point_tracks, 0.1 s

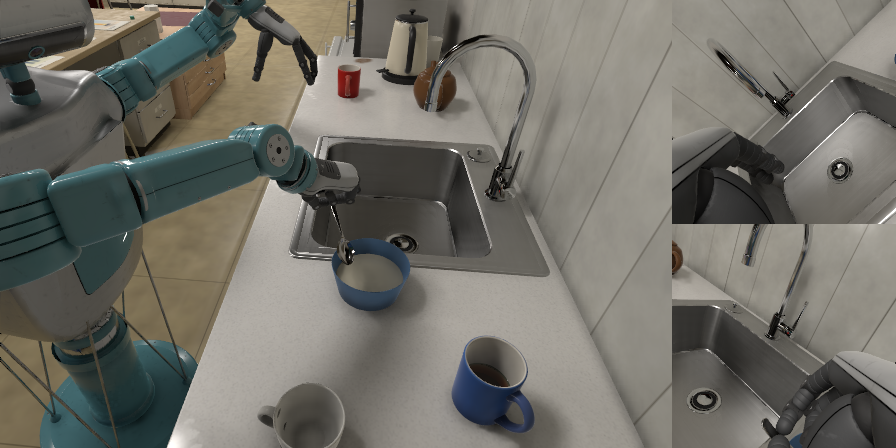R -4 -33 740, -1 51 86, 96 -23 15, 0, tips 18 36 106, 19 54 108, 6 38 69. L -113 -315 905, -3 79 61, -100 -7 5, 96, tips 15 12 123, 21 -106 124, 4 -106 125. Camera 560, 3 -79 -61
0: (333.1, 160.7, 0.636)
1: (327.4, 205.5, 0.738)
2: (338.4, 202.9, 0.741)
3: (0.018, 0.036, 0.106)
4: (0.019, 0.054, 0.108)
5: (0.006, 0.038, 0.069)
10: (279.5, 15.4, 0.832)
11: (255.9, 75.0, 0.908)
12: (309.4, 77.8, 0.903)
13: (0.015, 0.012, 0.123)
14: (0.021, -0.106, 0.124)
15: (0.004, -0.106, 0.125)

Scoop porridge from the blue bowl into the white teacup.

0: (350.2, 162.5, 0.646)
1: (343.9, 200.4, 0.755)
2: (354.7, 197.9, 0.756)
3: (0.018, 0.040, 0.104)
4: (0.020, 0.050, 0.106)
10: (279.6, 15.5, 0.832)
11: (255.9, 75.1, 0.908)
12: (309.5, 78.0, 0.903)
